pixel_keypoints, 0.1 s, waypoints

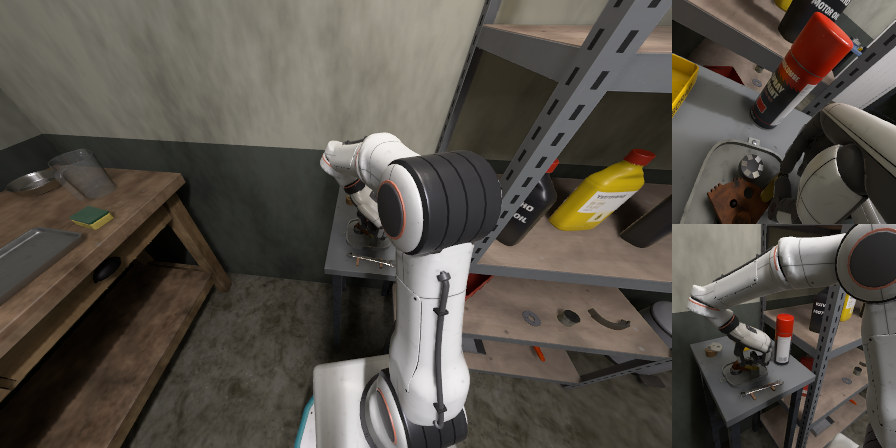R 135 32 770, 0 71 71, 90 31 -30, 0, tips 24 52 155, 26 81 157, 9 61 105, -14 57 93, -30 55 84. Base. Camera 616, 0 -71 -70

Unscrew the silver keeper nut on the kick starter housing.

R543473500535511500541514500t500498500i500496500m501500499r500500499l500500500 B500500500
